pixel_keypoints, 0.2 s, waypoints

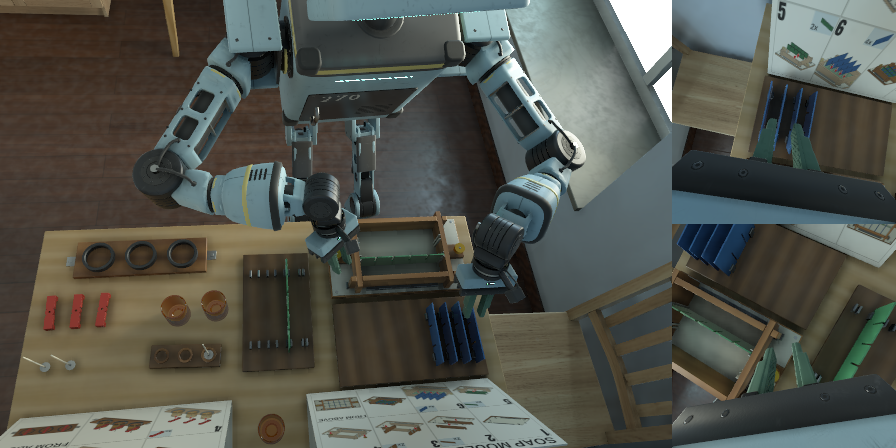R 12 88 1072, 19 67 71, -69 61 -39, 23. L 299 187 1039, -5 79 61, -99 4 -13, 22. Base. Camera 1914, 11 -45 -88

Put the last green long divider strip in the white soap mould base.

R483507498499556495484571496 L650567500 B500500500
